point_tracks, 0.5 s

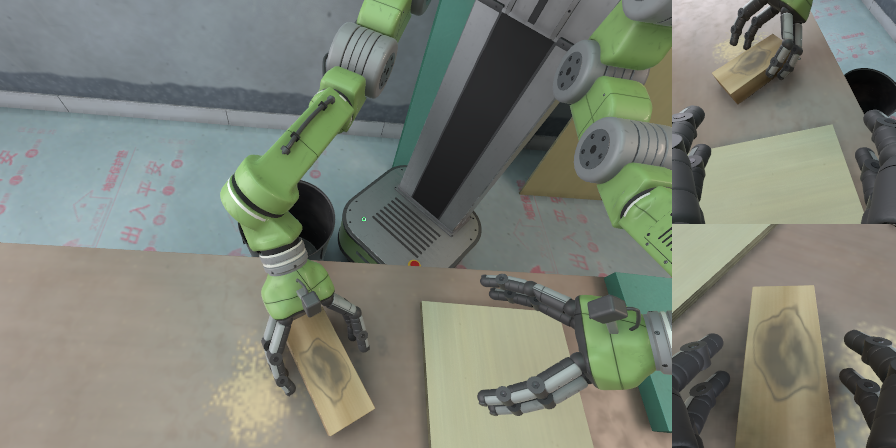R -20 191 513, 30 92 27, -88 37 -30, 100, tips 18 -58 146, 18 58 147, -18 58 147, -18 -58 147. L 199 145 448, -78 18 59, 25 -78 57, 126, tips 18 74 147, 18 -74 147, -18 -74 147, -18 74 147. Camera 1404, 9 -50 -86
0: (293.9, 283.6, 0.481)
1: (357.1, 336.6, 0.532)
2: (282.9, 377.4, 0.495)
3: (0.018, -0.058, 0.146)
4: (0.018, 0.058, 0.147)
5: (-0.018, 0.058, 0.147)
6: (-0.018, -0.058, 0.147)
10: (613.5, 340.4, 0.376)
11: (493.9, 287.3, 0.489)
12: (494.3, 401.2, 0.406)
13: (0.018, 0.074, 0.147)
14: (0.018, -0.074, 0.147)
15: (-0.018, -0.074, 0.147)
16: (-0.018, 0.074, 0.147)

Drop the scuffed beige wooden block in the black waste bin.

0: (297.6, 293.7, 0.496)
1: (358.5, 344.6, 0.546)
2: (286.2, 384.7, 0.509)
10: (613.4, 339.5, 0.376)
11: (493.9, 286.7, 0.489)
12: (494.2, 400.4, 0.406)
